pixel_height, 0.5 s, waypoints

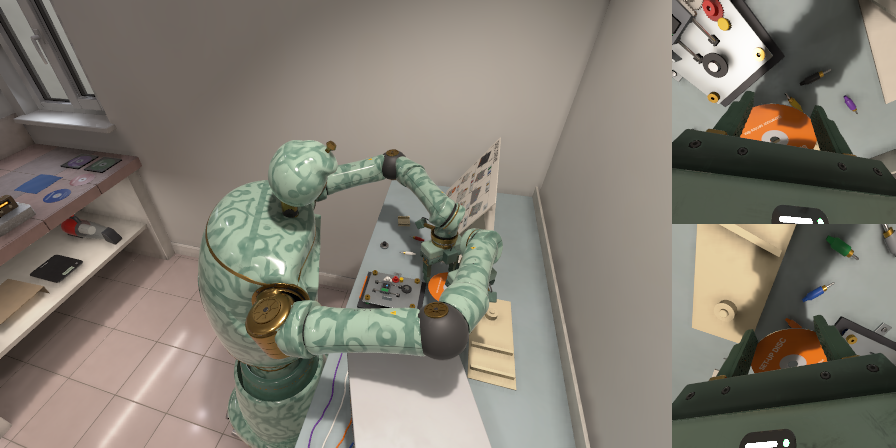R 296 770 599, -1 100 4, -94 0 -34, 72. L 257 770 703, 3 100 -4, 94 -2 35, 72. Base. Camera 857, -3 63 78, 100 5 0

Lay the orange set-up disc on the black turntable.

R429294086501508502499 L412268086498508500499 B500500500
